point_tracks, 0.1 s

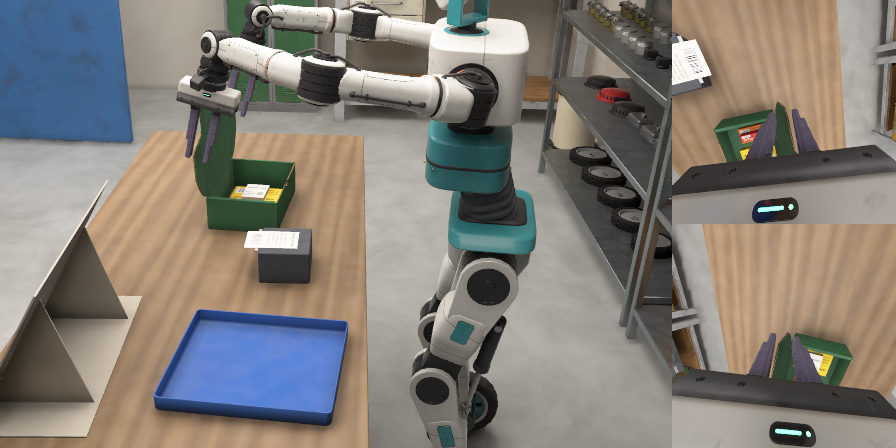R -268 -307 2080, -27 89 37, 96 29 1, 30. L -313 -159 1761, -25 85 46, -96 -28 -1, 30. Base. Camera 868, 2 -89 -45
0: (245.3, 65.2, 2.036)
1: (226.3, 105.7, 2.080)
2: (244.3, 111.1, 2.081)
10: (206.4, 104.1, 1.705)
11: (186.6, 149.8, 1.761)
12: (207.8, 156.0, 1.761)
base: (0.000, 0.000, 0.000)

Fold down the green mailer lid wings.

0: (245.4, 65.9, 2.036)
1: (226.3, 106.4, 2.080)
2: (244.3, 111.8, 2.081)
10: (206.6, 105.0, 1.706)
11: (186.7, 150.6, 1.761)
12: (207.8, 156.8, 1.762)
